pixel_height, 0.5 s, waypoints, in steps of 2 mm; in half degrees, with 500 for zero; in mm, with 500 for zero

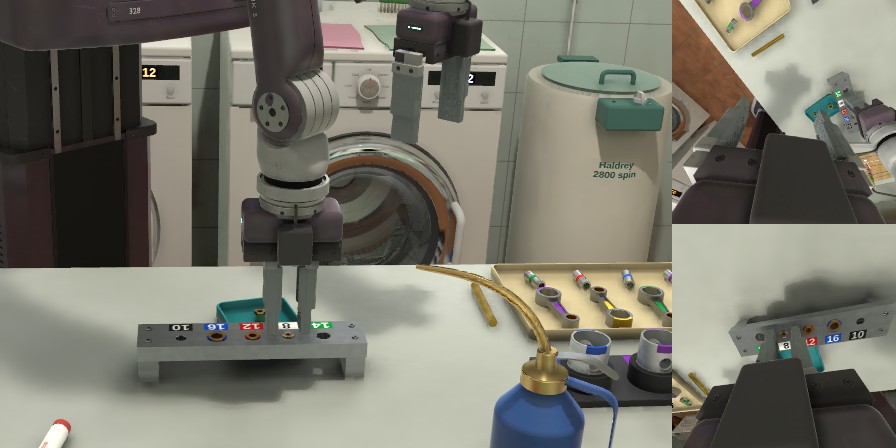R -23 510 1014, 0 100 0, -99 0 -13, 21. L 118 341 1170, 0 100 0, -54 0 -84, 94. Camera 1390, 2 37 93, 100 -5 0

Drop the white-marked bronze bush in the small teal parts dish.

R287327434500500500500 L428119525
